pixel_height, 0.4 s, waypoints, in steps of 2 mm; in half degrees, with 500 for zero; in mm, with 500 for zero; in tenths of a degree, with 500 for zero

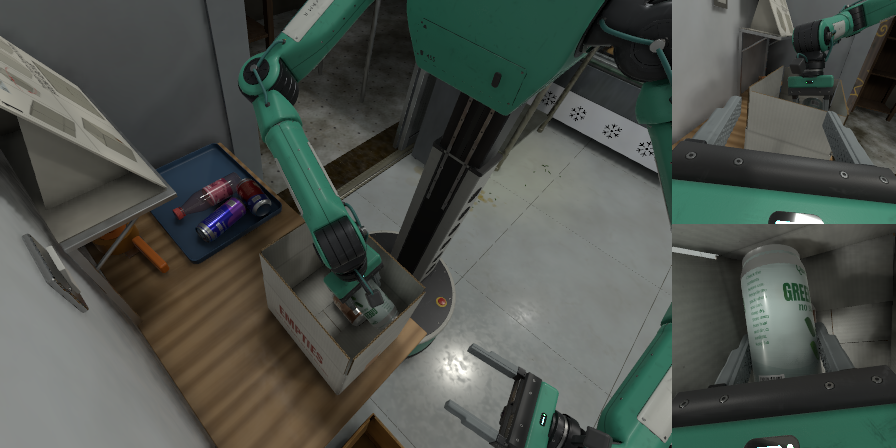R 120 692 343, 34 94 3, -72 28 -63, 63. L 250 560 140, -84 0 55, 55 0 84, 90. Base. Camera 1667, 7 79 60, 100 -9 0

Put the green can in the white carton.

R357307447499500500498 L465378553500500500500 B500500500
